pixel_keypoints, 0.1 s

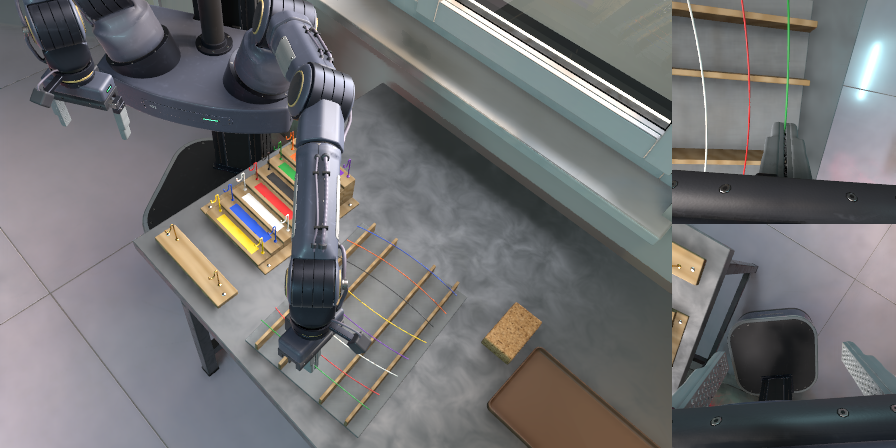R -457 -188 1068, -8 56 82, -97 -22 6, 110. L -45 239 967, -5 69 72, -62 55 -56, 1. Camera 1001, 8 -57 -82

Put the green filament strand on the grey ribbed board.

R241278500292362500228341500 L474651508470713509476704506
